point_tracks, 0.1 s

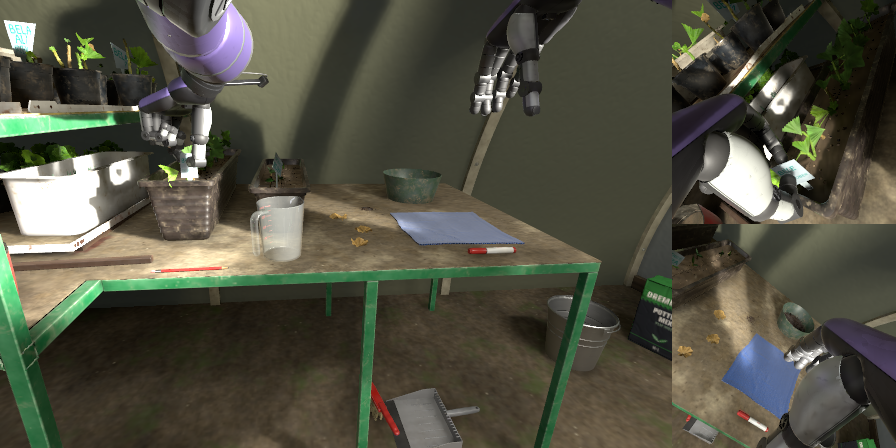R 363 -260 773, -2 95 31, -12 -31 94, 168, tips 26 -18 216, 37 182 218, 7 183 219, -22 184 213, -49 181 180. L -407 -162 949, -18 89 41, 81 37 -45, 7, tips 30 -58 195, 31 -107 198, 10 -76 130, -17 -71 116, -37 -68 104. Camera 377, 2 -95 -31
0: (511.0, 42.9, 0.735)
1: (528.7, 103.6, 0.684)
2: (479.4, 104.0, 0.861)
3: (0.026, -0.018, 0.216)
4: (0.037, 0.182, 0.218)
5: (0.007, 0.183, 0.219)
6: (-0.022, 0.184, 0.213)
7: (-0.049, 0.181, 0.180)
10: (183.8, 117.1, 0.900)
11: (186.5, 164.1, 0.943)
12: (180.3, 161.1, 0.955)
13: (0.030, -0.058, 0.195)
14: (0.031, -0.107, 0.198)
15: (0.010, -0.076, 0.130)
16: (-0.017, -0.071, 0.116)
17: (-0.037, -0.068, 0.104)

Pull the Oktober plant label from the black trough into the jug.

0: (510.9, 43.0, 0.735)
1: (528.6, 103.7, 0.684)
2: (479.3, 104.0, 0.861)
10: (184.4, 115.7, 0.902)
11: (187.2, 162.6, 0.945)
12: (180.9, 159.6, 0.957)
14: (0.031, -0.106, 0.197)
15: (0.010, -0.077, 0.131)
